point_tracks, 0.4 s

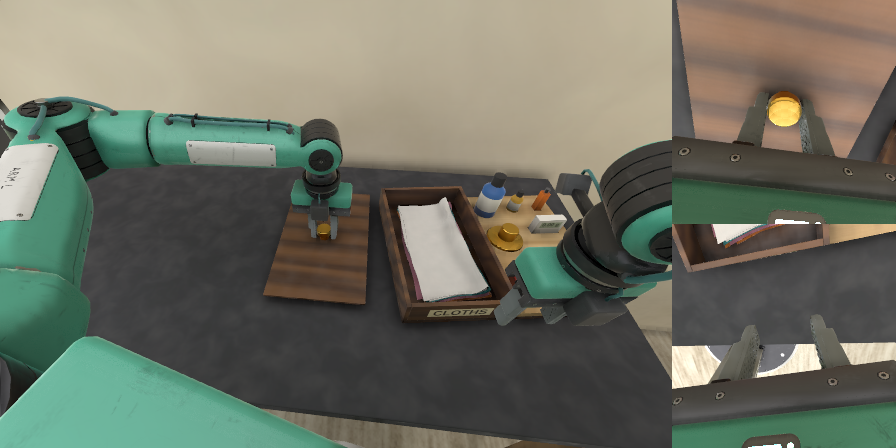R 245 115 387, -2 63 78, 100 -2 4, 52. L -26 16 653, 0 69 72, 99 8 -8, 31. Base. Head 20 46. Camera 517, 0 -69 -72
0: (589.6, 263.4, 0.294)
1: (499.0, 313.4, 0.386)
2: (554.2, 311.9, 0.389)
10: (320.9, 187.2, 0.566)
11: (334.8, 231.4, 0.651)
12: (311.4, 229.6, 0.655)
base: (0.000, 0.000, 0.000)
head: (0.350, 0.800)

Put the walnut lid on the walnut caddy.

0: (589.9, 263.7, 0.294)
1: (499.1, 313.6, 0.386)
2: (554.3, 312.1, 0.388)
10: (319.9, 166.1, 0.532)
11: (332.3, 215.4, 0.617)
12: (312.4, 213.9, 0.620)
